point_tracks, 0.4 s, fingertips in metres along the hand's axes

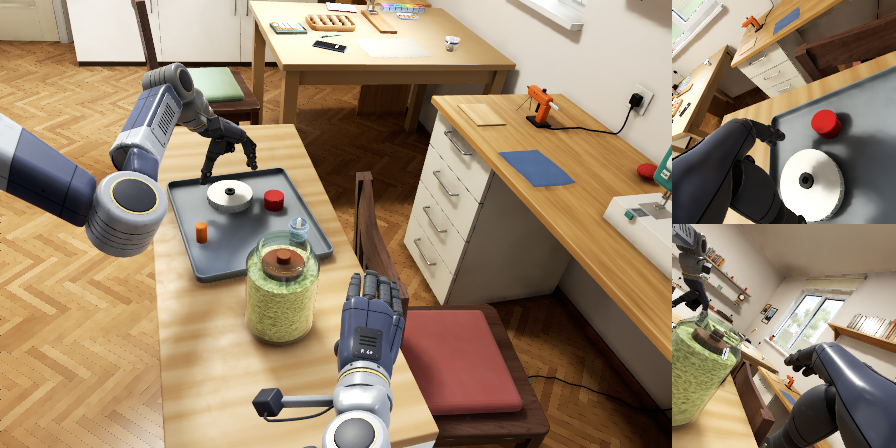R 25 135 741, 0 9 100, 16 -98 9, 96, tips 15 -12 123, 21 106 124, 4 106 125, -13 107 122, -28 104 102. L -224 -110 1109, -12 78 61, -72 35 -60, 96, tips 15 12 123, 24 -106 124, 6 -106 125, -10 -40 66, -21 -39 59. Base. Camera 1581, 12 -78 -62
0: (357.3, 329.3, 0.621)
1: (346.6, 361.6, 0.736)
2: (359.9, 278.4, 0.746)
3 thumb: (0.015, -0.012, 0.123)
4 index: (0.021, 0.106, 0.124)
5 middle: (0.004, 0.106, 0.125)
6 ring: (-0.013, 0.107, 0.122)
7 little: (-0.028, 0.104, 0.102)
10: (227.7, 118.3, 1.036)
11: (203.6, 178.7, 1.074)
12: (250.5, 162.3, 1.144)
13 thumb: (0.015, 0.012, 0.123)
14 index: (0.024, -0.106, 0.124)
15 middle: (0.006, -0.106, 0.125)
16 ring: (-0.010, -0.040, 0.066)
17 little: (-0.021, -0.039, 0.059)
base: (0.000, 0.000, 0.000)

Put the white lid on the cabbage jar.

0: (357.4, 329.6, 0.621)
1: (346.7, 361.9, 0.735)
2: (359.9, 278.6, 0.745)
10: (227.4, 129.9, 1.051)
11: (203.9, 188.9, 1.091)
12: (250.0, 171.9, 1.160)
13 thumb: (0.015, 0.013, 0.123)
15 middle: (0.007, -0.106, 0.125)
